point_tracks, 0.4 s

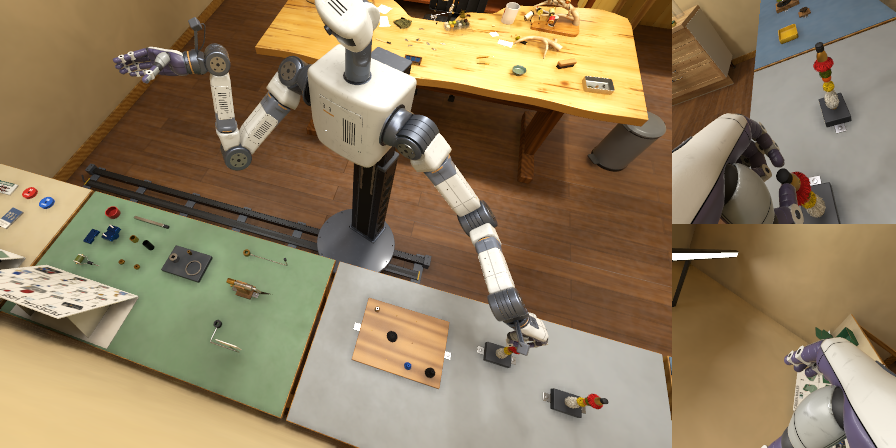R -540 -407 889, -59 65 -47, -80 -52 29, 96, tips 15 -12 123, 21 106 124, 4 106 125, -13 107 122, -28 104 102. L 530 349 960, 1 69 73, -100 -4 5, 9, tips 18 -30 106, 17 -65 108, 7 -44 74, -10 -40 66, -21 -39 60. Base. Camera 1186, -2 -49 -87
0: (168.9, 51.0, 0.946)
1: (145.4, 78.1, 0.872)
2: (118.0, 61.2, 0.906)
3: (0.015, -0.012, 0.123)
4: (0.021, 0.106, 0.124)
5: (0.004, 0.106, 0.125)
6: (-0.013, 0.107, 0.122)
7: (-0.028, 0.104, 0.102)
10: (538.2, 325.3, 0.873)
11: (514.9, 344.5, 0.961)
12: (525.4, 345.0, 0.959)
13: (0.018, -0.030, 0.106)
14: (0.017, -0.065, 0.108)
15: (0.007, -0.044, 0.074)
16: (-0.010, -0.040, 0.066)
17: (-0.021, -0.039, 0.060)
base: (0.000, 0.000, 0.000)

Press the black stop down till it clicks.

0: (168.9, 51.0, 0.946)
1: (145.5, 78.1, 0.873)
2: (118.1, 61.2, 0.906)
10: (537.8, 325.4, 0.874)
11: (515.9, 344.7, 0.962)
12: (523.8, 345.1, 0.961)
13: (0.018, -0.035, 0.106)
14: (0.018, -0.060, 0.108)
